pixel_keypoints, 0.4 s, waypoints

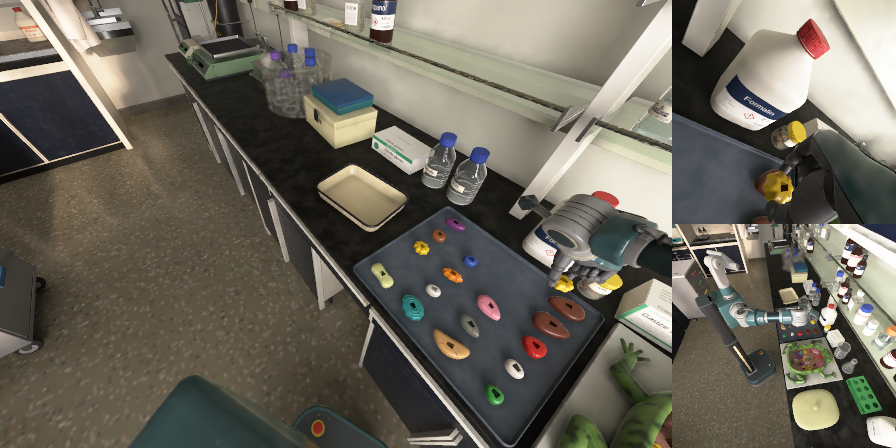R 499 120 562, 6 79 61, 96 -22 19, 21, tips 15 22 125, 15 70 126, 6 45 66, -10 42 59, -22 41 53. Base. Head 27 49. Camera 602, 0 -65 -76

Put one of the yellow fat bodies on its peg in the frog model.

R825595321774658347784652345t500508499i501492499m500500500r501499501l501499500 B500500500
